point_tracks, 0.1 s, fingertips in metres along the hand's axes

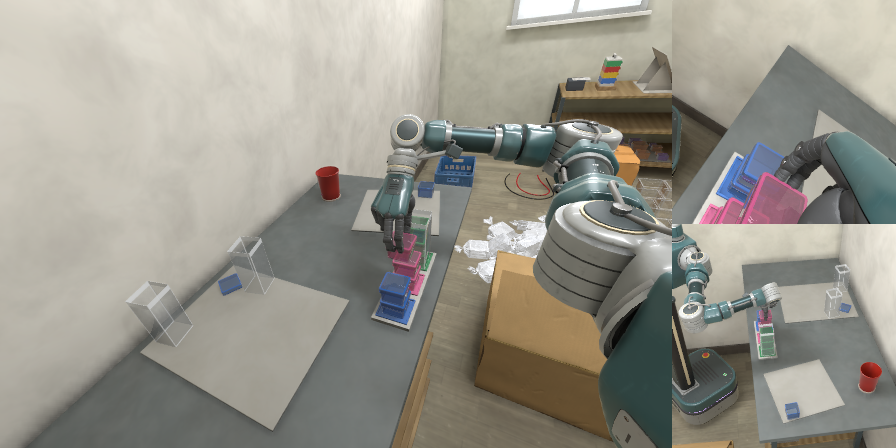R 145 32 674, 17 83 52, -50 53 -69, 49, tips 15 15 124, 24 79 126, 7 79 125, -10 43 56, -22 42 51. Base. Camera 577, -13 -82 -56
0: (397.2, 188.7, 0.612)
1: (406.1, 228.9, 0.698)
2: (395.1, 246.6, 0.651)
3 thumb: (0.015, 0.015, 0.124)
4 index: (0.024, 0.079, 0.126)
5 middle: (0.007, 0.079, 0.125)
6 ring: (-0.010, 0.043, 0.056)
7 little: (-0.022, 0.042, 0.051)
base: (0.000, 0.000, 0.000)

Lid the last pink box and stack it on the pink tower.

0: (397.1, 189.8, 0.613)
1: (404.8, 231.6, 0.694)
2: (396.2, 245.5, 0.657)
3 thumb: (0.019, 0.060, 0.108)
4 index: (0.021, 0.055, 0.120)
5 middle: (0.006, 0.057, 0.118)
6 ring: (-0.011, 0.042, 0.056)
7 little: (-0.021, 0.041, 0.051)
